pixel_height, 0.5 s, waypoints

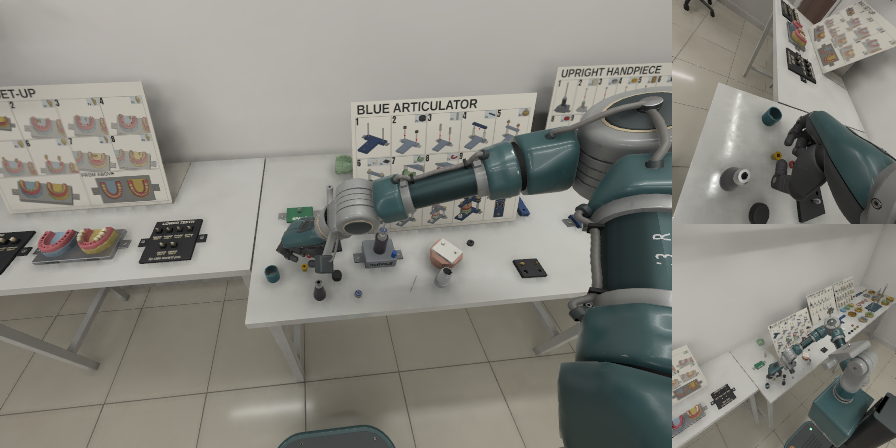R -70 496 318, 0 100 0, -95 0 33, 11, tips 17 28 106, 17 66 108, 6 43 74, -10 40 66, -22 39 59. Base. Head -6 49. Camera 521, 0 75 66, 100 0 0

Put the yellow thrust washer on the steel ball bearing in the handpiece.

R304266009500500500501t500499500i500500500m500500500r500500499l501500499 B500500500
